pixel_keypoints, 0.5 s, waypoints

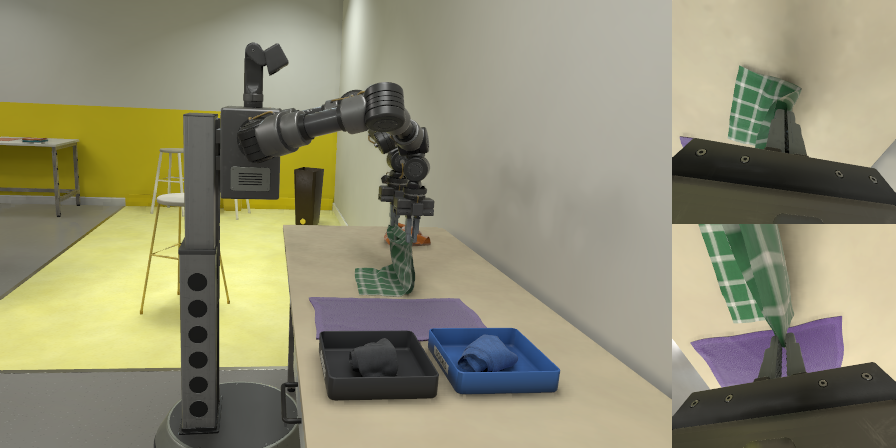R 224 42 1624, -5 98 22, 99 2 15, 8. L 194 -5 1827, -5 97 22, 99 2 15, 2. Base. Camera 1385, 5 -97 -22

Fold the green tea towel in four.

R577460500570520500576519499 L558442500558495499554495500 B500500500
